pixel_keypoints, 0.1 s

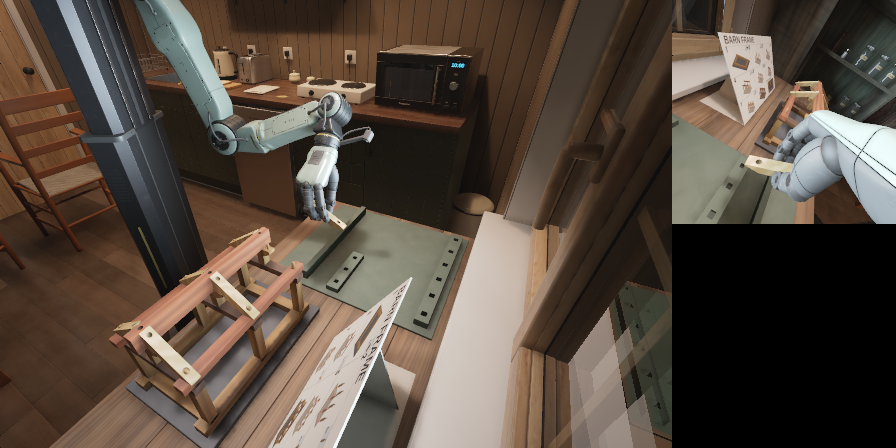R -28 -29 822, 9 86 50, -52 47 -71, 12, tips 20 40 148, 31 70 150, 9 72 149, -14 46 71. Base. Camera 594, -2 -82 -57

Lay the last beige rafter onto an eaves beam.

R472417438479484438475489447t503521493i498489496m499490496r500500500 B500500500
